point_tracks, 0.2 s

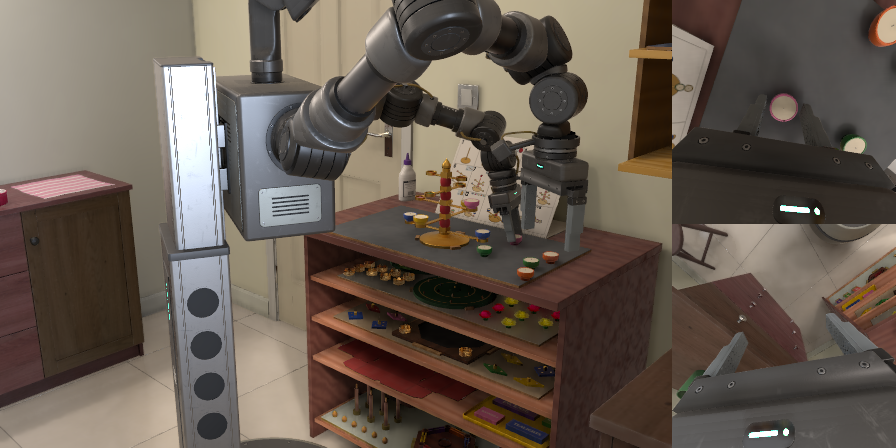R 334 12 1144, 2 96 29, -30 -27 91, 110. L 464 26 1900, 24 96 16, -50 26 -83, 47. Base. Camera 619, -2 -96 -29
0: (553.5, 155.3, 1.109)
1: (573.1, 243.0, 1.085)
2: (525.6, 219.6, 1.203)
10: (504.4, 188.5, 1.881)
11: (509.7, 236.7, 1.872)
12: (517.5, 229.7, 1.928)
base: (0.000, 0.000, 0.000)

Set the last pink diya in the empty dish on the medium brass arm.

0: (553.4, 155.2, 1.109)
1: (572.9, 242.9, 1.085)
2: (525.4, 219.6, 1.203)
10: (504.1, 191.5, 1.883)
11: (509.5, 239.6, 1.874)
12: (517.2, 232.5, 1.930)
base: (0.000, 0.000, -0.001)
